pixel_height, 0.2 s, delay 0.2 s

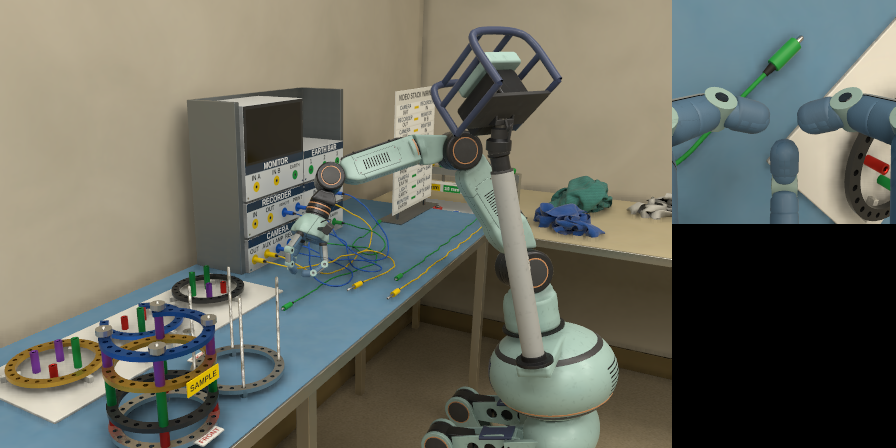R -96 537 1417, -32 83 -46, -95 -27 16, 20, tips 0 -18 133, 15 9 132, -15 9 133. Base. Camera 606, 0 28 96, 100 0 0

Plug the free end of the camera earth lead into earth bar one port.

R292290035497490502501t500500500i500500500m500500499 B500500500
